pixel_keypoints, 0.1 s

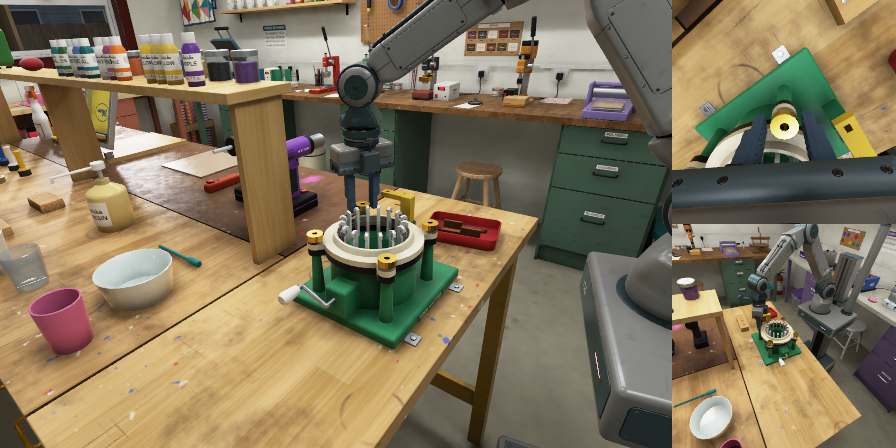R 52 -40 775, 4 89 45, 93 -20 32, 36. Camera 1312, -4 -89 -44

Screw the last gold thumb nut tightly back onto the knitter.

R524379501516475487534461512
